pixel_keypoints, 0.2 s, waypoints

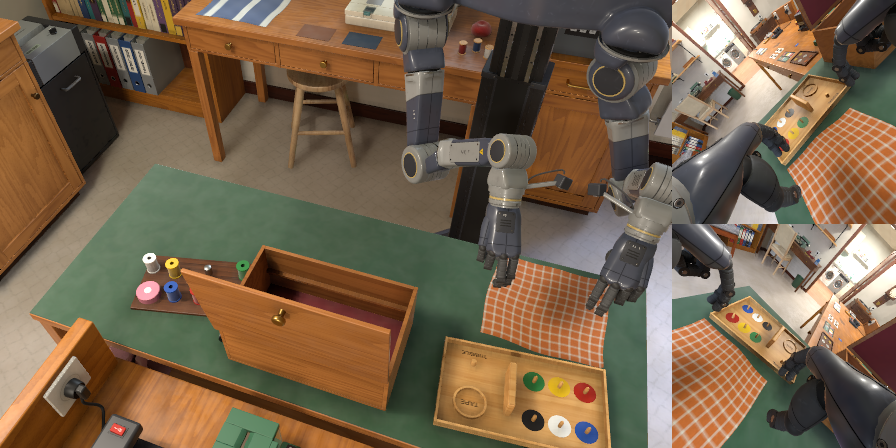R 330 89 1124, 2 67 74, -15 73 -66, 50, tips 15 14 125, 23 79 126, 7 79 126, -10 40 66, -21 39 59. L 510 136 1079, 1 67 74, 53 -63 57, 50, tips 15 -14 124, 24 -79 125, 6 -80 125, -10 -40 66, -21 -39 60. Base. Camera 1040, -2 -67 -75

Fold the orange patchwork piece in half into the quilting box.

R681504527667542524669582525i500500500m500500500r500500499l500500500 L787543527770581525759618526t500500500m500500500r500500500l501500499 B500500500
